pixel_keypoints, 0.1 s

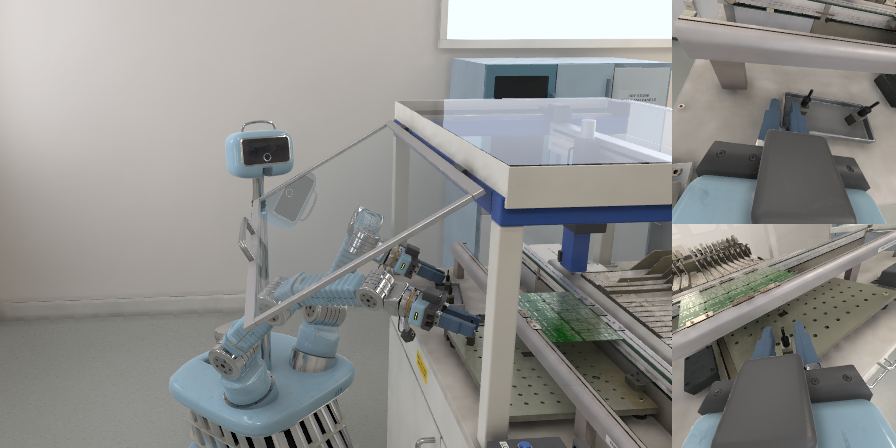R 284 214 1425, 88 30 -37, -45 25 -86, 30. L 277 141 1822, 91 41 4, -8 28 -96, 16. Camera 1506, 0 -96 -28

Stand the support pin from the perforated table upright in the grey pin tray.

R581620500636644500630657500 L561553501602583501601576501
